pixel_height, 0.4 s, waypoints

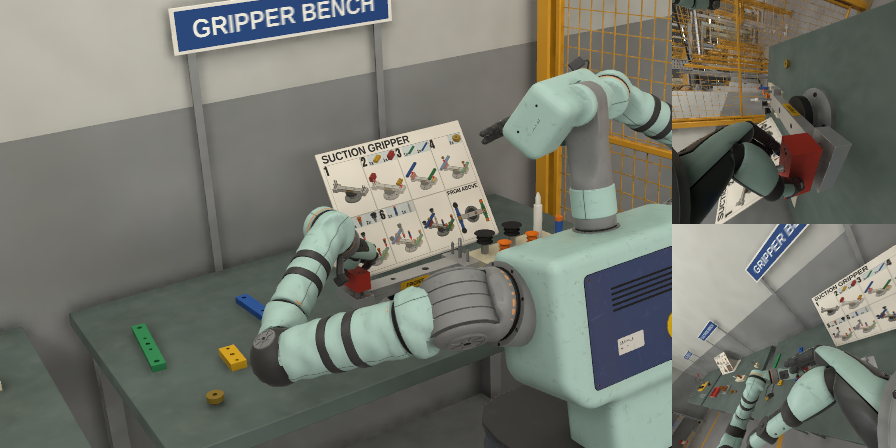R 270 434 1551, -75 12 -65, -59 34 74, 81, tips 13 -10 103, 18 89 104, 3 89 105. L -16 719 1620, -30 78 55, -87 2 -50, 16, tips 12 -20 104, 13 -59 105, 5 -38 53. Base. Camera 845, -3 36 93, 100 7 0

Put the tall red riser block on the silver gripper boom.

R504130411500500500500 L353276116500500500485t500486496i502514497m500500500 B500500500
